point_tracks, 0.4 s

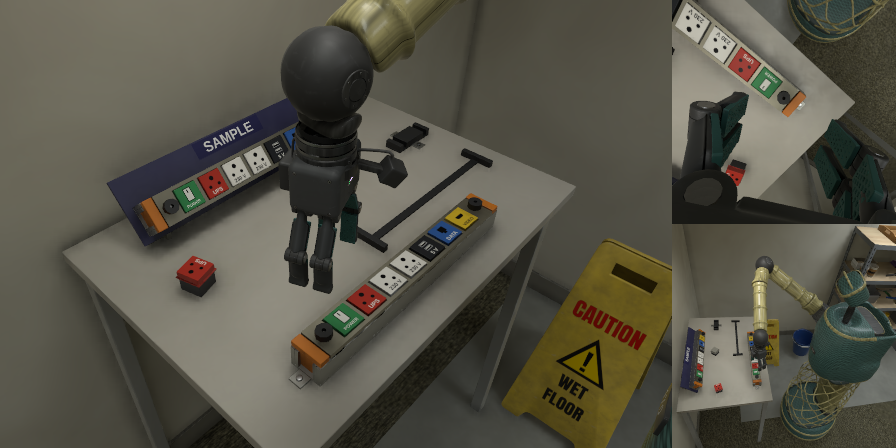R -13 35 665, -2 76 65, -34 60 -72, 80. Base. Camera 1523, 2 -76 -65
0: (324.9, 170.6, 0.588)
1: (337.8, 227.2, 0.701)
2: (308.6, 280.3, 0.629)
base: (0.000, 0.000, 0.000)

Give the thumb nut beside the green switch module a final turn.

0: (324.5, 168.8, 0.585)
1: (337.9, 226.0, 0.699)
2: (308.5, 279.2, 0.627)
